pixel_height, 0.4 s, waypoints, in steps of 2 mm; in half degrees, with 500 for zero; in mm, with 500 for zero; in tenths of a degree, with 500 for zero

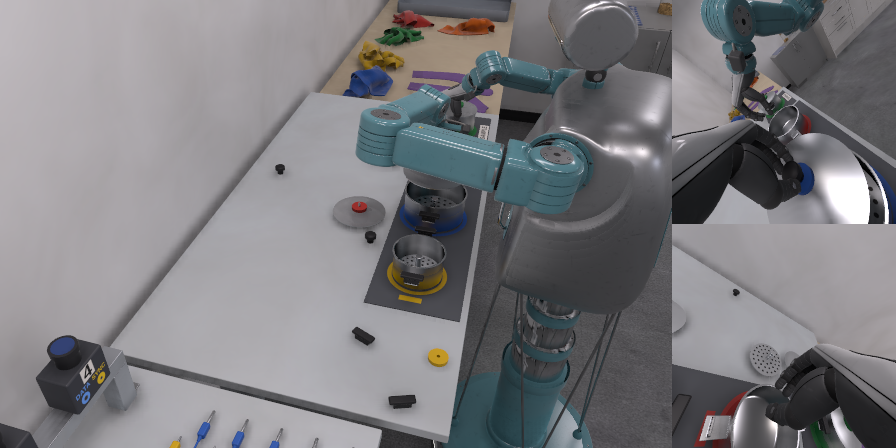R 314 773 1505, 0 100 0, -71 0 71, 22, tips 15 28 125, 21 66 125, 4 65 125. L 257 761 1303, 0 100 1, -29 0 -96, 19, tips 15 -29 123, 23 -65 125, 4 -62 124. Base. Camera 1796, 0 60 80, 100 0 0

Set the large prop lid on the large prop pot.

R445124512500500500499t500500500i500500500m500500500 L435156517500499500485t506469487i498520492m501508496 B500500500
